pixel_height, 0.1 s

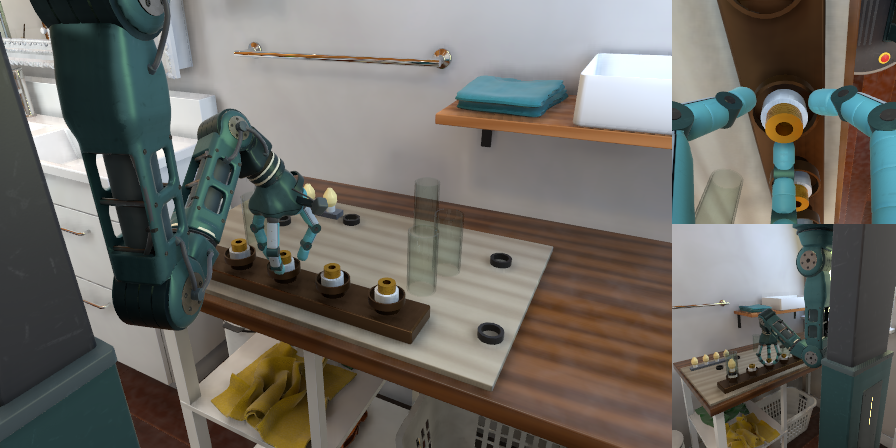R -110 449 787, 0 100 0, -92 0 -38, 46, tips 0 -33 153, 26 15 152, -26 15 152. Base. Camera 528, -2 44 90, 100 4 0

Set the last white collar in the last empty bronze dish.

R283256080500500500509t500499500i506504501m493504501 B500500500
